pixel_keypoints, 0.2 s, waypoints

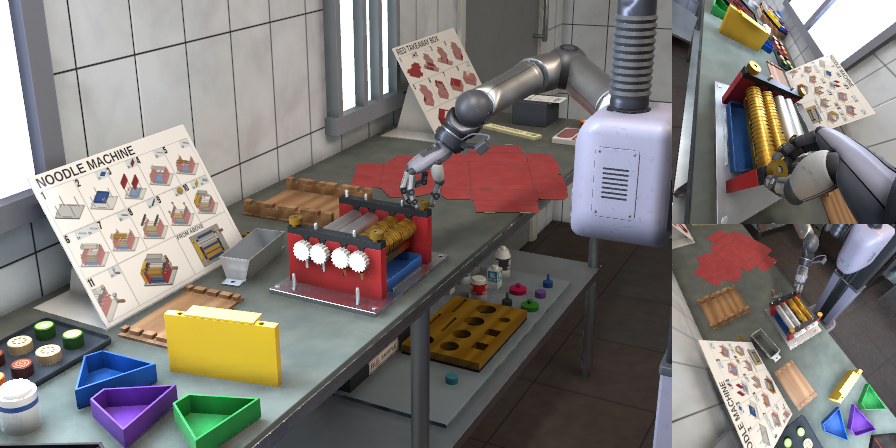R 169 -42 1755, 3 94 34, -99 6 -9, 17, tips 12 25 104, 20 53 105, 5 56 105, -9 34 51. Base. Camera 714, -3 -94 -35

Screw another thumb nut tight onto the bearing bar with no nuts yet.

R585376500591466497580465503t503526490i498490497m500486495r500500499 B500500500
